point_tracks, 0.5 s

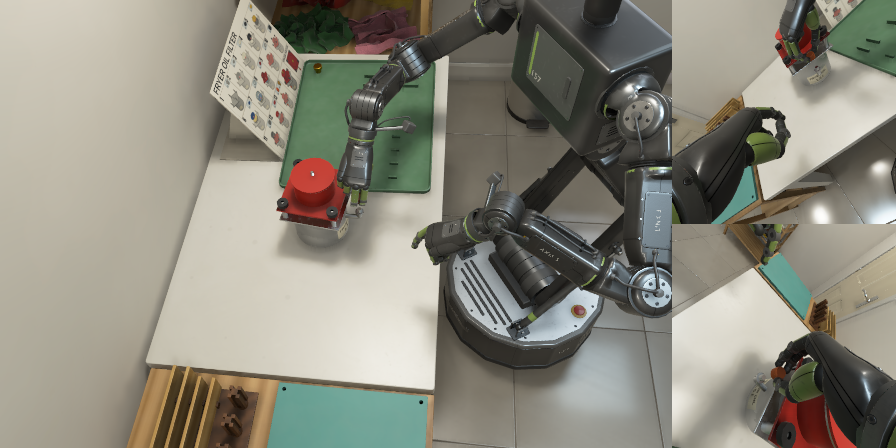R 54 -68 1472, -8 54 84, -14 83 -55, 13, tips 15 34 124, 24 62 125, 6 60 125, -10 43 56, -22 42 51. L 230 65 1326, 10 56 82, 97 12 -20, 0, tips 33 -78 95, 29 -109 122, 5 -40 64, -10 -38 58, -22 -37 55. Base. Camera 2087, -9 -57 -82
0: (363.2, 163.2, 1.372)
1: (358.3, 189.0, 1.481)
2: (356.7, 199.9, 1.464)
3: (0.015, 0.034, 0.124)
4: (0.024, 0.062, 0.125)
5: (0.006, 0.060, 0.125)
6: (-0.010, 0.043, 0.056)
7: (-0.022, 0.042, 0.051)
10: (444.4, 221.7, 1.227)
11: (446.5, 253.9, 1.324)
12: (437.2, 252.7, 1.328)
13: (0.033, -0.078, 0.095)
14: (0.029, -0.109, 0.122)
15: (0.005, -0.040, 0.064)
16: (-0.010, -0.038, 0.058)
17: (-0.022, -0.037, 0.055)
base: (0.000, 0.000, 0.000)

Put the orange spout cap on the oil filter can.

0: (363.0, 165.1, 1.380)
1: (358.0, 193.0, 1.486)
2: (357.0, 199.7, 1.475)
3: (0.017, 0.046, 0.120)
4: (0.022, 0.055, 0.123)
5: (0.006, 0.055, 0.123)
7: (-0.021, 0.041, 0.052)
10: (444.4, 221.3, 1.228)
11: (446.5, 253.6, 1.324)
12: (437.1, 252.4, 1.328)
14: (0.029, -0.109, 0.121)
17: (-0.022, -0.038, 0.055)
